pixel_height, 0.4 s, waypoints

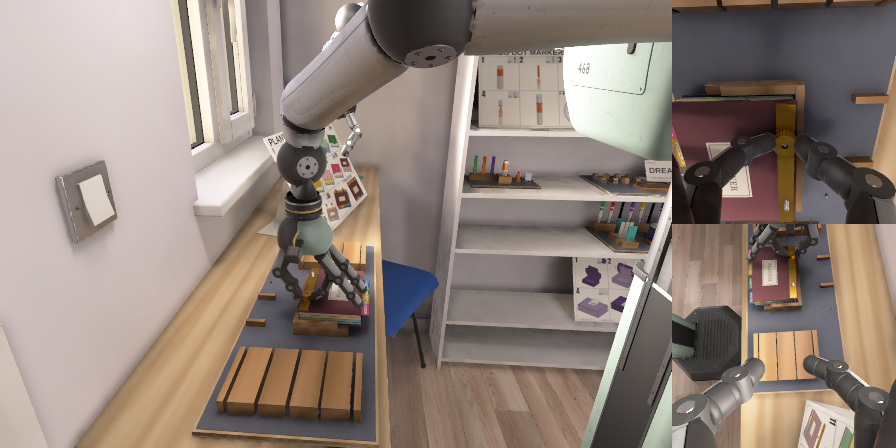R -5 192 889, -5 82 -58, -100 -1 7, 31, tips 0 -25 145, 23 100 132, 0 24 147, -23 102 129. L -51 384 613, 1 100 1, -98 0 19, 13, tips 0 17 144, 23 -94 136, 0 -14 145, -23 -95 136. Base. Camera 455, 0 38 92, 100 0 0

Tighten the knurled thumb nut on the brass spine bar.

R333148263500500500501t500500500i500504496m500500500r500500500 L306291072499572501487t500501500i500500500m500501500r500499500 B500500500
